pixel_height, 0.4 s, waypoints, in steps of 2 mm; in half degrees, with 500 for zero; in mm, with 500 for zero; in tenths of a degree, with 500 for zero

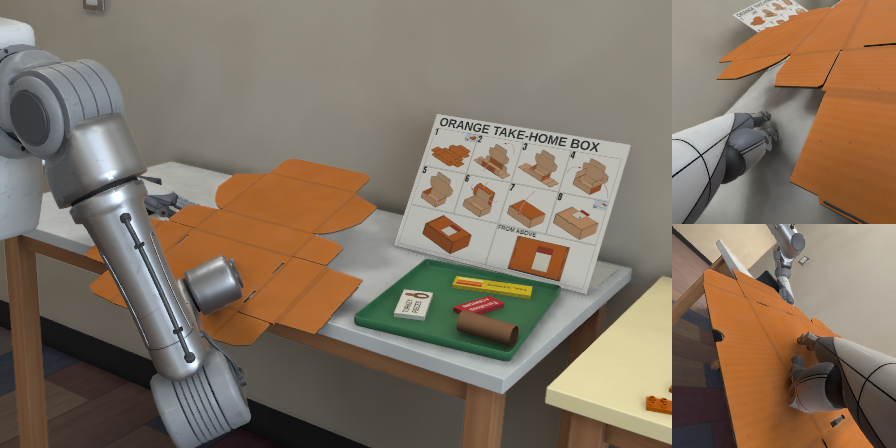R -181 676 1522, 14 88 45, -23 -42 88, 52, tips 29 93 95, 29 155 104, 4 166 110, -18 155 106. L -349 658 1891, 15 99 3, -96 16 -21, 39, tips 30 -105 101, 29 -155 105, 5 -166 110, -19 -154 108. Base. Camera 1394, 1 31 95, 100 -4 0

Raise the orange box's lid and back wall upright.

R222319356497501499504t498494510i499500499m499494506r500499501 L191239367505514498500t500500500i500501500m500501500r500497496 B500500500
